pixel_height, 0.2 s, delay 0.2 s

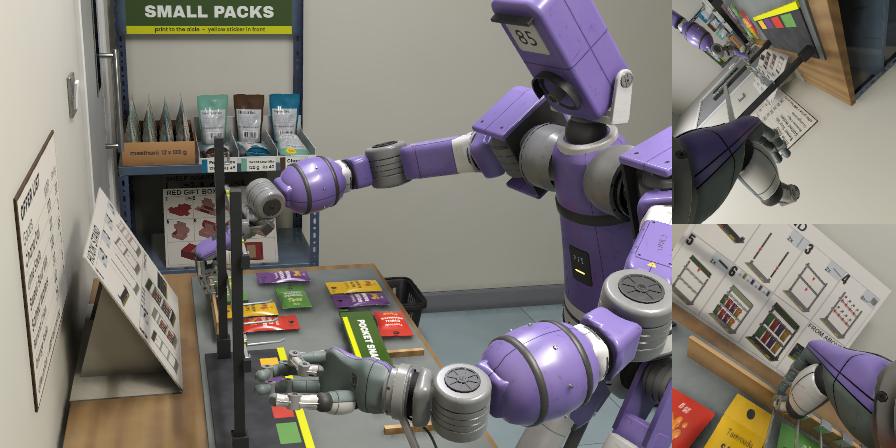R -246 696 1665, -4 100 -1, -98 -4 -20, 0, tips 16 36 124, 17 57 126, 7 44 64, -10 42 57. L -65 505 900, -93 -11 -34, 36 -11 -93, 40, tips 15 -19 125, 24 -74 125, 7 -74 125, -10 -40 66. Base. Camera 757, 1 31 95, 100 -2 0

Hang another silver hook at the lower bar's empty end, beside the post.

R216271106499500503500t501510497i501489496m500501499r500501499 L272390252500500500501t499500500i500500500m500500500r500500500 B500500500
